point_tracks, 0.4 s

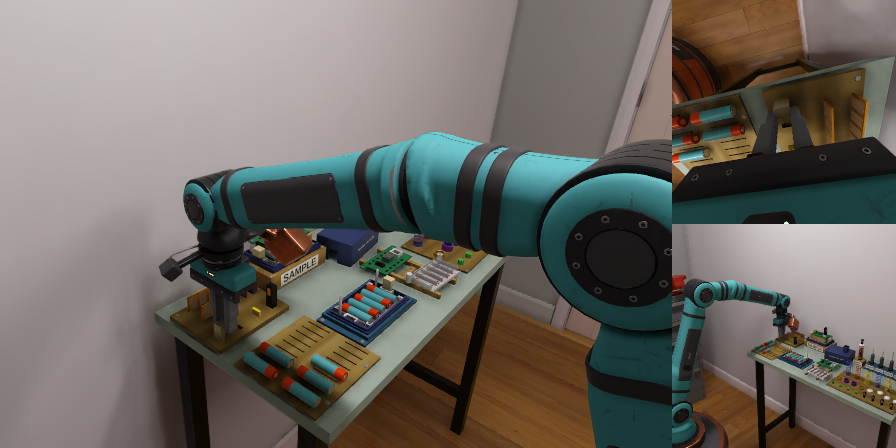R -189 165 833, -6 89 45, -79 -31 53, 19. Camera 1348, 6 -89 -45
0: (221.0, 259.5, 0.780)
1: (232.0, 325.0, 0.823)
2: (216.6, 315.4, 0.843)

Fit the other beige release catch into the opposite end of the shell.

0: (224.4, 246.6, 0.770)
1: (235.5, 312.6, 0.815)
2: (219.6, 304.9, 0.832)
